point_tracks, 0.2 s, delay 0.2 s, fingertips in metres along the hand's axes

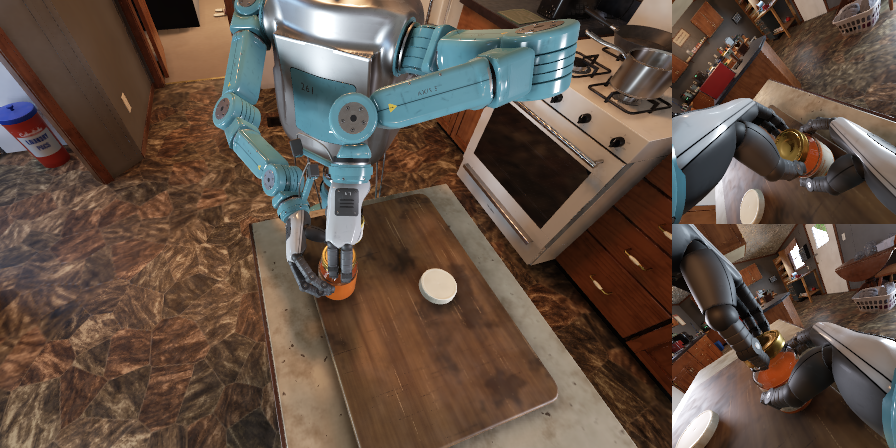R 3 87 571, 82 58 1, -48 68 -55, 63, tips 15 8 125, 22 86 125, 4 87 125. L 4 53 528, -2 62 78, 0 -78 62, 52, tips 17 -14 125, 22 -81 125, 4 -82 125. Camera 576, 2 -62 -79
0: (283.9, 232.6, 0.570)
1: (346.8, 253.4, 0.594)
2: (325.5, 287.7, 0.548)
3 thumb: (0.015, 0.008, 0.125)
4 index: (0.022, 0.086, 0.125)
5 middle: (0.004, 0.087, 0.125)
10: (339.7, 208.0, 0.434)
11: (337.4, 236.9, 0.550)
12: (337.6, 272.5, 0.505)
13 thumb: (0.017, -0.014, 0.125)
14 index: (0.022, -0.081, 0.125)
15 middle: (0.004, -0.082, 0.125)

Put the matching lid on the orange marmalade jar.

0: (284.1, 233.1, 0.570)
1: (345.3, 256.6, 0.589)
2: (327.8, 284.9, 0.552)
3 thumb: (0.018, 0.046, 0.116)
4 index: (0.021, 0.059, 0.121)
5 middle: (0.004, 0.074, 0.123)
10: (340.5, 210.1, 0.436)
11: (349.7, 245.2, 0.543)
12: (326.4, 265.1, 0.518)
13 thumb: (0.018, -0.050, 0.115)
14 index: (0.021, -0.055, 0.120)
15 middle: (0.004, -0.069, 0.122)
